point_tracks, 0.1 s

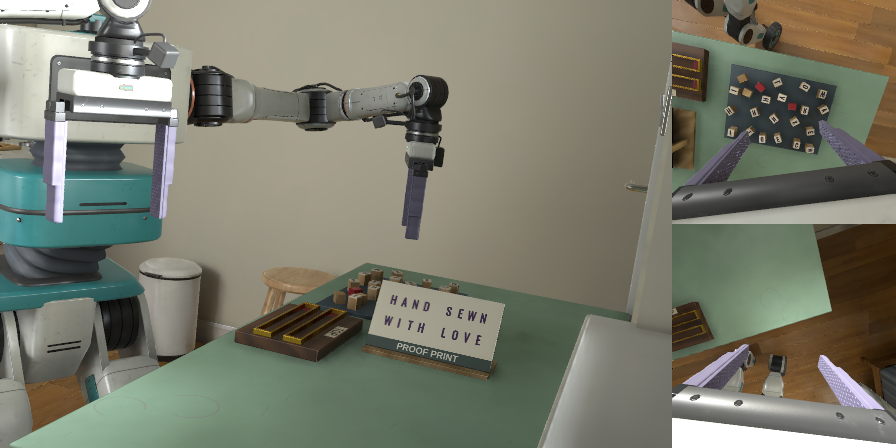R -281 -18 1017, -11 98 18, -73 4 -68, 128. L 144 5 1595, -11 98 18, 3 -17 98, 128. Base. Camera 418, 11 -98 -17
0: (113.9, 111.1, 0.996)
1: (160.1, 206.8, 1.067)
2: (49.9, 210.3, 0.966)
10: (417.3, 164.0, 1.574)
11: (407.3, 218.9, 1.668)
12: (411.5, 232.3, 1.523)
base: (0.000, 0.000, 0.000)

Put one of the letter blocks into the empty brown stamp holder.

0: (113.6, 111.2, 0.995)
1: (159.9, 206.9, 1.067)
2: (49.7, 210.4, 0.966)
10: (414.0, 172.3, 1.573)
11: (405.4, 227.7, 1.658)
12: (406.5, 239.9, 1.530)
